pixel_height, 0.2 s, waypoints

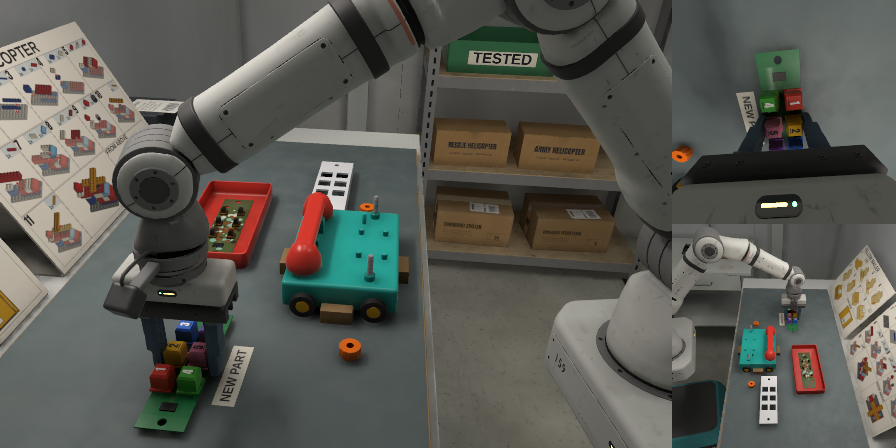R -152 435 464, 1 100 0, -99 1 11, 50. Camera 464, 1 49 87, 100 -2 0

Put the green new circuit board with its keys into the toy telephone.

R187354035500500500492
